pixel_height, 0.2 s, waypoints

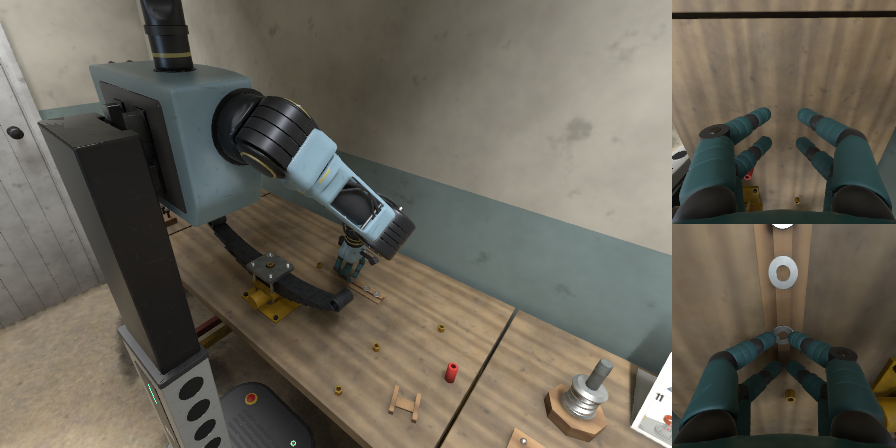R 51 709 850, -11 99 9, -66 0 -75, 12, tips 18 -16 131, 19 12 131, -19 10 131, -19 -10 131. L -386 580 1154, 1 100 0, 67 0 74, 27, tips 18 22 131, 19 -22 131, -19 -22 131, -19 22 131. Base. Camera 740, 1 52 85, 100 -2 0

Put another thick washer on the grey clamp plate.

R347273029500501500496t500500500i500496500m500495500r500505500 L229191159500501500501t501500500i500501500m500500500r500500500 B501500500
